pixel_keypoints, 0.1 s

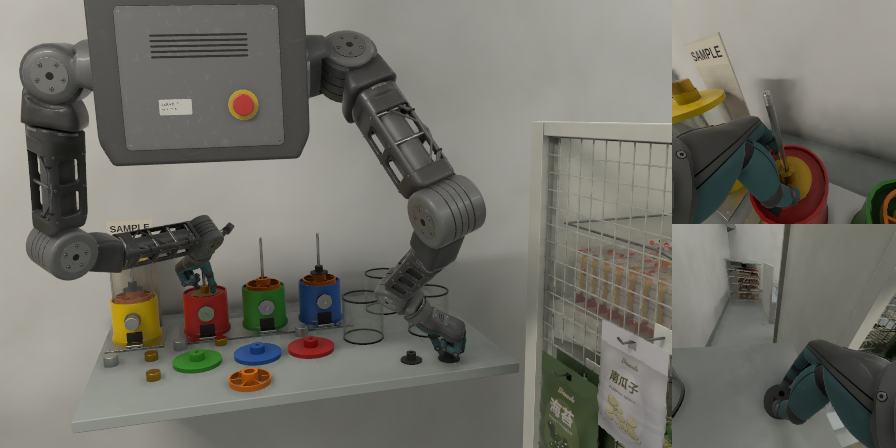R 261 294 1379, 15 82 56, 95 3 -31, 7, tips 15 30 124, 16 60 125, 6 44 69, -10 40 61. L -351 166 1588, 22 82 52, 84 11 -53, 27, tips 15 -16 124, 15 -72 125, 7 -43 73, -10 -40 65. Base. Camera 572, -3 -98 -19

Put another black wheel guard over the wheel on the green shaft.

R609632500607688499616689501t502518494i503483494m500500497r500501497 L352538500373594501362591499t500499501i500500500m500500501r500500500 B500500500
